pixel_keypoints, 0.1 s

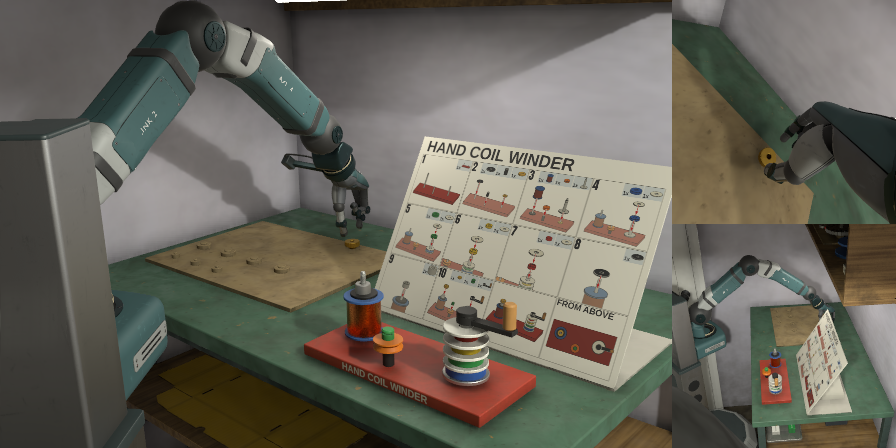R 32 4 1511, 3 96 29, 57 -26 78, 25, tips 15 19 124, 15 75 125, 6 43 75. Base. Camera 495, -4 -96 -29

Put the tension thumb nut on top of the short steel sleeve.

R513420501507513499522502502t500500500m500500500
